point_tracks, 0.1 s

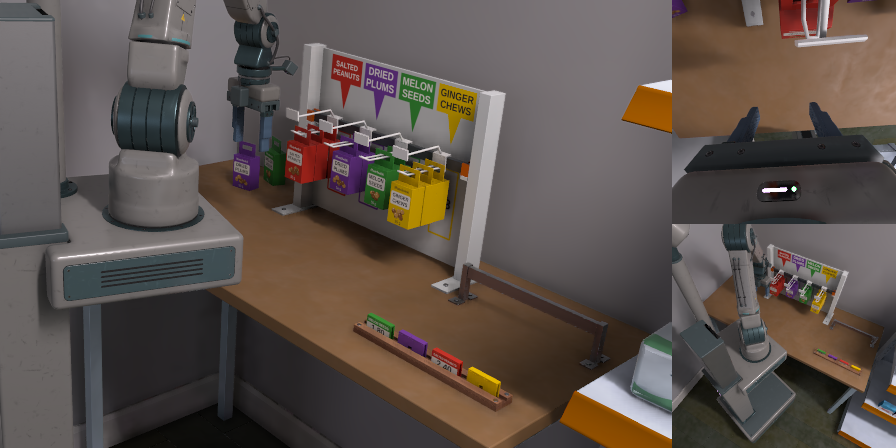R -173 -169 1782, -8 93 36, 69 31 -65, 72. Base. Camera 707, 8 -93 -36
0: (252.8, 81.1, 1.739)
1: (235.9, 134.0, 1.812)
2: (264.5, 145.2, 1.752)
base: (0.000, 0.000, 0.000)

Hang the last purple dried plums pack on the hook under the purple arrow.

0: (252.6, 81.0, 1.738)
1: (235.8, 133.9, 1.811)
2: (264.4, 145.2, 1.752)
base: (0.017, 0.001, 0.108)
